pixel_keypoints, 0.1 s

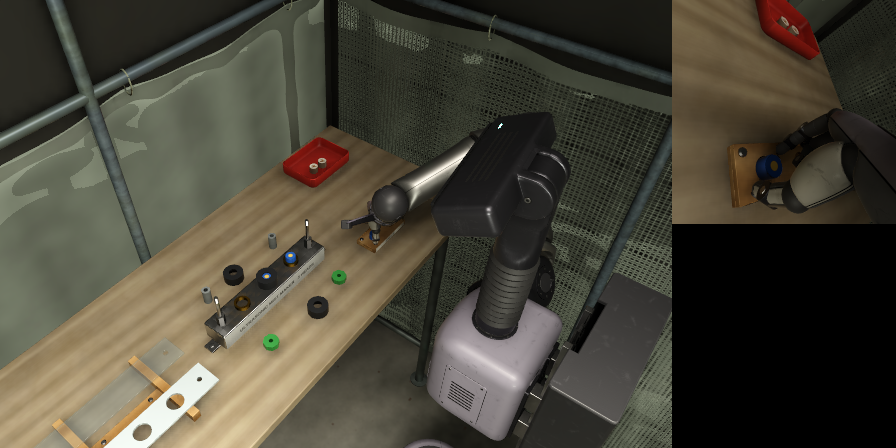R 86 19 1326, 1 71 70, -6 -70 71, 21, tips 13 16 105, 13 63 106, 6 36 62, -8 34 55. Base. Camera 977, -1 -71 -71

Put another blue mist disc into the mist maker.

R539451500538519502536503498t500509500i500490500m500500500r500500500 B500500500
